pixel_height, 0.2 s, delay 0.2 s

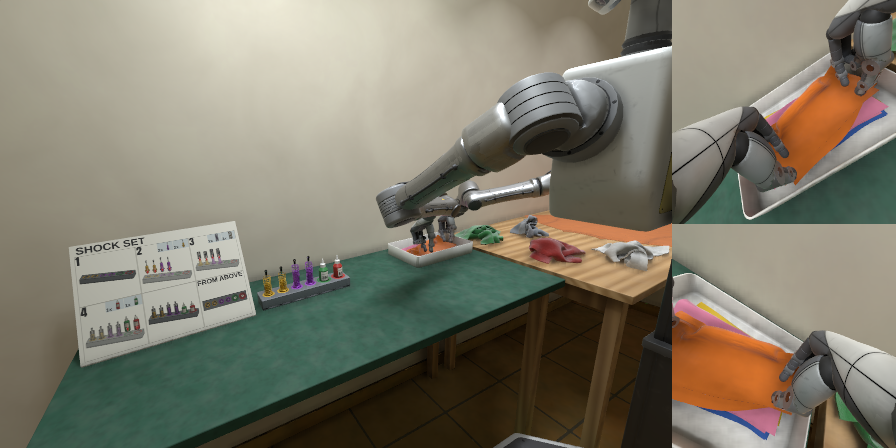R 474 434 1291, -1 98 -18, -44 16 89, 8, tips 16 33 134, 16 68 136, 7 47 80, -11 43 71. L 351 429 1167, 19 97 -18, 43 -24 -87, 8, tips 16 -33 135, 17 -67 135, 7 -48 80, -11 -43 71. Base. Camera 482, -1 25 97, 100 6 0

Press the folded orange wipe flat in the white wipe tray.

R446241035500500500501t500500500i500500500m500500500r500501500 L427252036500500500499t500500500i499500501m500500500r500500499 B500500500
